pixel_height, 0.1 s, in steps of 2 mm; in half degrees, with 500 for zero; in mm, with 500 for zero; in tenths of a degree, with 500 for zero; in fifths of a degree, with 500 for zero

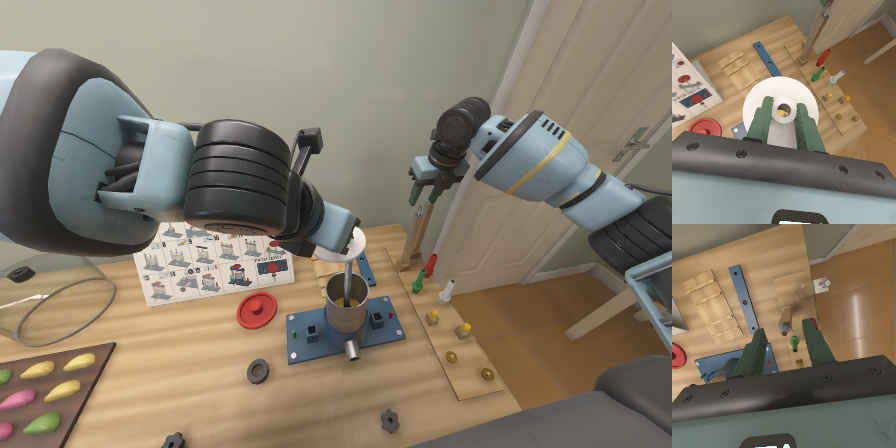R 224 323 484, -4 97 24, 98 0 17, 44. L 0 244 269, 35 75 57, 85 1 -53, 27. Base. Head -12 40. Camera 1362, 0 64 77, 100 0 0

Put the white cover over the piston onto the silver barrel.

R422198520 L348239552500502499492 B500500500 E499500
